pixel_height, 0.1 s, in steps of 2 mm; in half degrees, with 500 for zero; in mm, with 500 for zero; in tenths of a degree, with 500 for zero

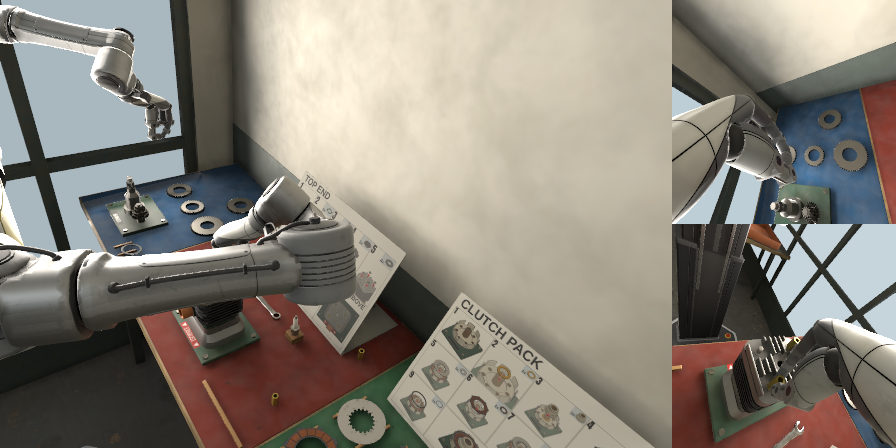R -156 711 784, 1 100 -2, -99 1 17, 0, tips 17 39 134, 18 62 135, 7 48 67, -11 47 60. L -417 587 1164, 0 100 0, -40 0 -91, 0, tips 19 -45 122, 20 -58 124, 7 -47 74, -11 -45 65. Base. Camera 1757, 6 58 82, 99 -11 0

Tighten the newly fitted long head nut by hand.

R231271523502555500499t502516494i502483494m500500500r500500500 L159136585t500499499i500503499m500500500r500500501 B500500500
